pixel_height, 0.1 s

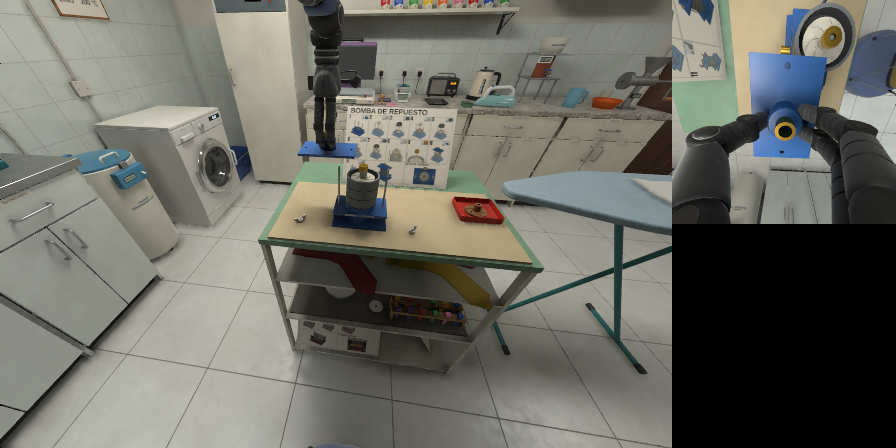R -22 218 671, 0 100 0, -14 0 -99, 36, tips 0 -30 176, 15 27 178, -15 28 178. Base. Camera 465, 0 63 78, 100 0 0

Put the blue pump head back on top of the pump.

R340136259499500500485t500525491i500482494m500479493 B500500500
